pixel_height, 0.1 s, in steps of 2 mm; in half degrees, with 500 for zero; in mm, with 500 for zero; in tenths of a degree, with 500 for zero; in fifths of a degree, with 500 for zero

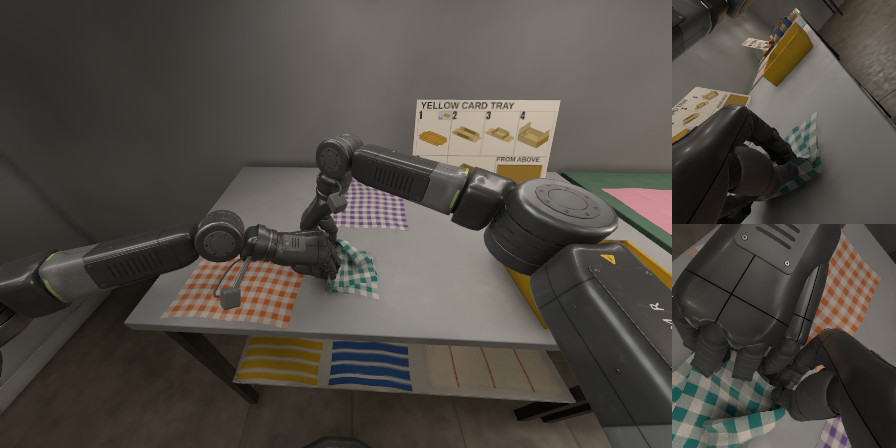R -16 394 370, 37 93 1, -93 37 0, 0, tips 15 43 124, 22 52 126, 7 53 126, -13 47 122, -28 49 109. L -20 395 288, 36 91 20, -93 37 -1, 0, tips 16 -40 125, 21 -54 126, 8 -51 127, -13 -47 122, -28 -49 109. Base. Head 3 32. Camera 1274, 0 66 75, 100 1 0

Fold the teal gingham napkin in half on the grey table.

R329244440t503521489i498487493m498496496r500505500l499505501 L327272440t502475487i500512494m497506496r499493501l499495500 B500500500
